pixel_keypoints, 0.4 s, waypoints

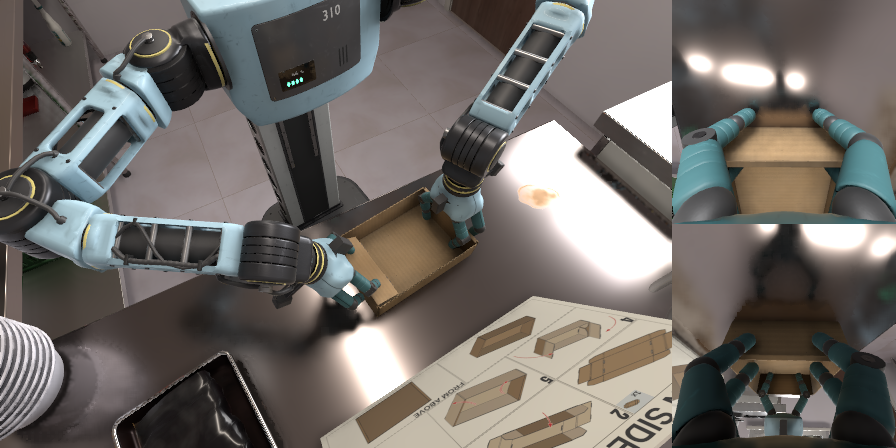R 30 83 600, 48 22 85, -53 -70 48, 58, tips 18 -37 131, 19 37 131, -19 38 131, -19 -37 131. L 214 -1 679, 11 48 87, 53 71 -46, 59, tips 19 37 131, 19 -38 131, -19 -37 131, -19 38 131. Base. Camera 617, -7 -50 -86

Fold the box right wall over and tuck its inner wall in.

R490529528532600499510555514t500500500i500500500m500500500r500500500 L619455522624527519594481521t500501500i500499500m500501502r500500502 B500500500
